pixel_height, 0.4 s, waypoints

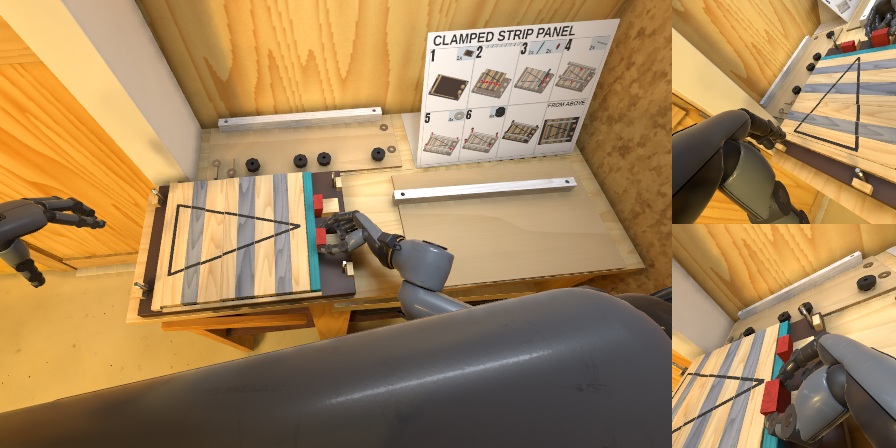R -21 610 275, -89 44 -7, 3 22 97, 17, tips 16 23 123, 25 68 124, 6 45 64, -13 42 57. L -442 487 201, 0 100 1, -44 1 -90, 96, tips 17 13 122, 29 -106 123, 6 -107 125, -18 -107 121. Base. Head -12 63. Camera 678, 0 89 45, 100 0 0

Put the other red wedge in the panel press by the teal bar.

R325240057500500500485t504520495i499481494m500500500r500499500 L065247191 B500500500 E499499
